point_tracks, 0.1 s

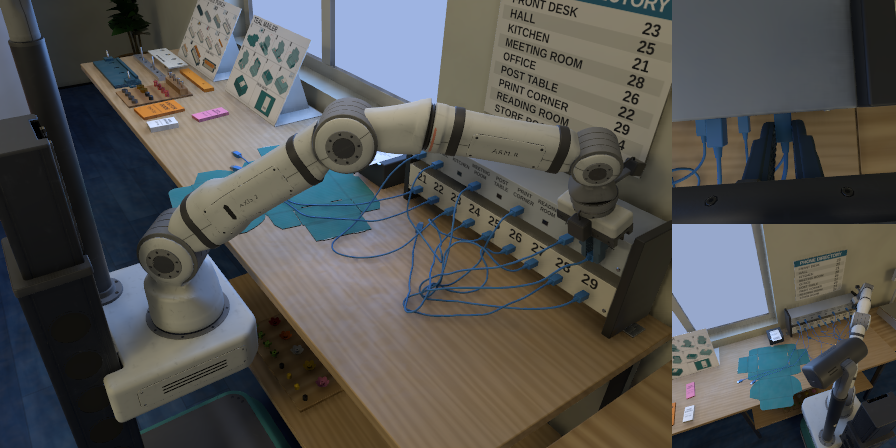R 454 50 985, 30 67 68, 54 46 -70, 14. Base. Camera 745, 0 -84 -55
0: (592.8, 203.9, 0.904)
1: (584.1, 246.4, 0.997)
2: (600.7, 255.9, 0.974)
base: (0.000, 0.000, 0.000)

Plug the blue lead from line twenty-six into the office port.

0: (592.2, 203.5, 0.904)
1: (580.9, 244.6, 1.001)
2: (602.9, 257.2, 0.969)
